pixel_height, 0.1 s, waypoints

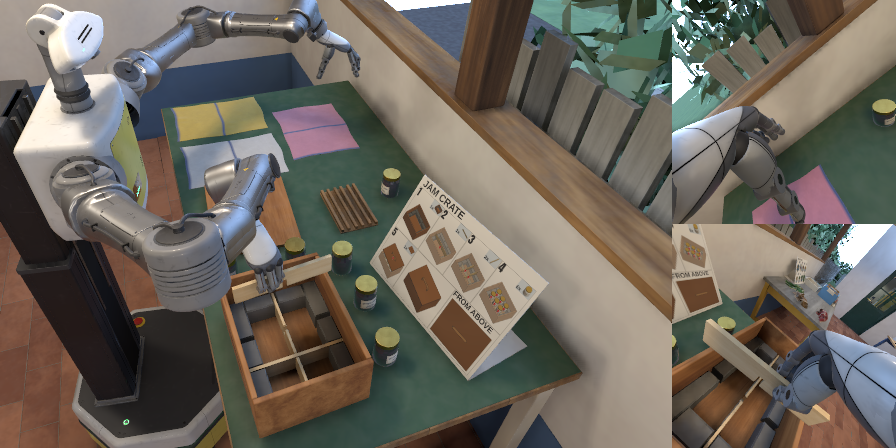R -122 814 693, 3 100 2, 54 0 -84, 3, tips 17 39 134, 25 58 135, 6 57 135, -12 55 131. L 23 743 1514, 0 100 0, -96 0 -28, 104, tips 9 10 133, 25 -112 135, 6 -113 135, -11 -113 131. Base. Camera 1046, 2 68 73, 100 -2 0

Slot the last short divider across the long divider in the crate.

R267293207500505500497t498523491i497486494m500494497r501497499 L337073302500502500500 B500500500
